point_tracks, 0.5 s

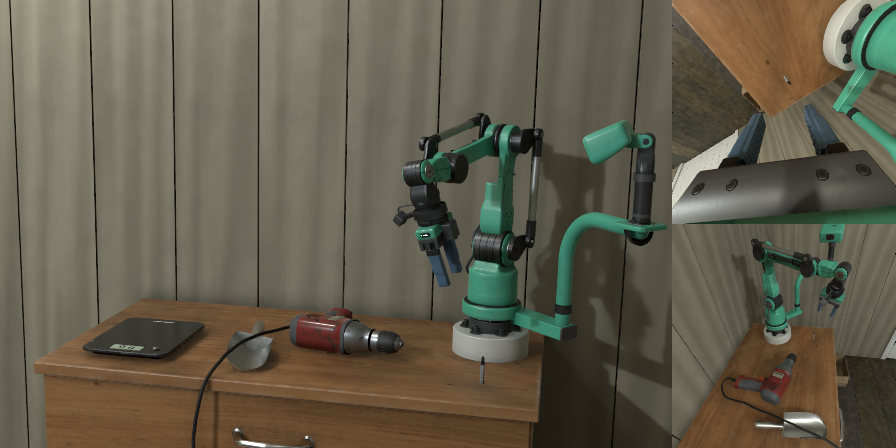R 189 81 1629, 31 91 26, 47 -39 79, 43. Camera 570, 2 -98 -18
0: (427.6, 205.5, 1.598)
1: (440.9, 279.6, 1.605)
2: (455.4, 263.4, 1.654)

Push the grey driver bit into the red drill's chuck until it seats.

0: (433.5, 256.1, 1.623)
1: (467.2, 320.5, 1.633)
2: (455.5, 311.5, 1.683)
